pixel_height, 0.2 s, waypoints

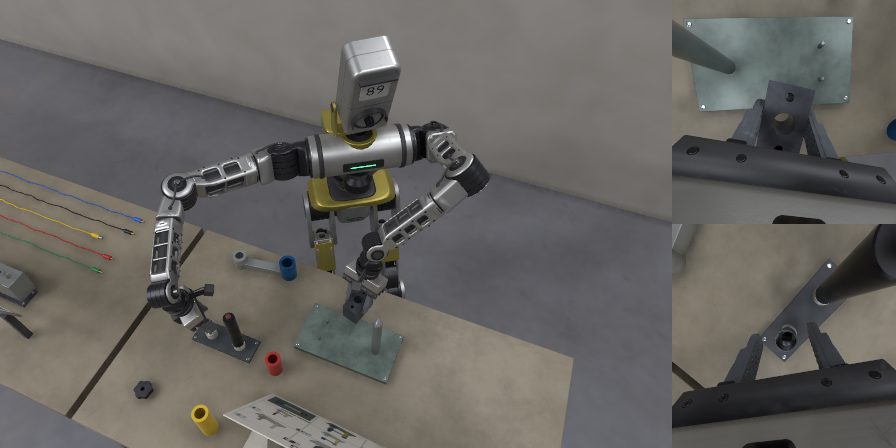R -379 1264 655, 29 94 18, 52 0 -85, 57. L 35 1260 695, -21 94 -27, -78 0 62, 47. Base. Camera 1367, -2 79 61, 100 2 0

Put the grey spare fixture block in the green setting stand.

R206317104500500500500 L339307112500482500490 B500500500
